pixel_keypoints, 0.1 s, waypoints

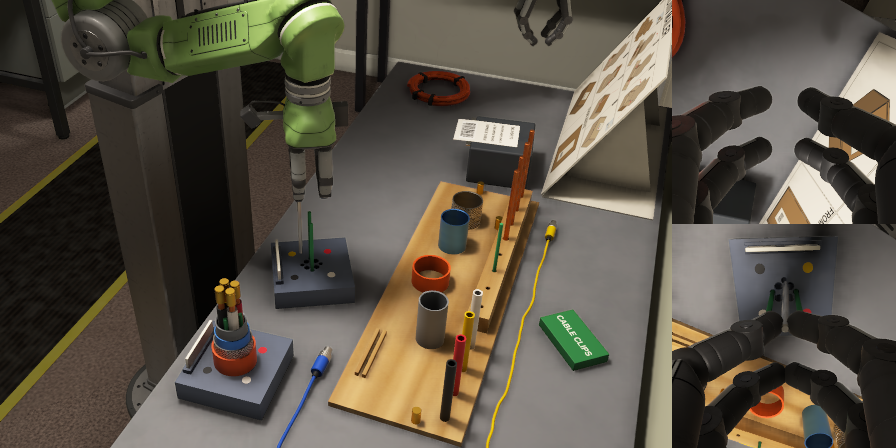R -36 -51 1136, 0 80 61, -11 -60 79, 1, tips 18 -7 147, 18 10 146, -18 6 145, -18 -6 146. L 411 -382 1599, 0 80 60, 100 -2 2, 15, tips 18 16 147, 18 -15 147, -18 -15 147, -18 15 147. Base. Camera 1626, 0 -79 -61

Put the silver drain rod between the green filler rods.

R473338501475452503474443499t500506498i500492497m500495498r500504498 L711136500712217500692217500t500501499i500500500m500500500r500500500 B500500500
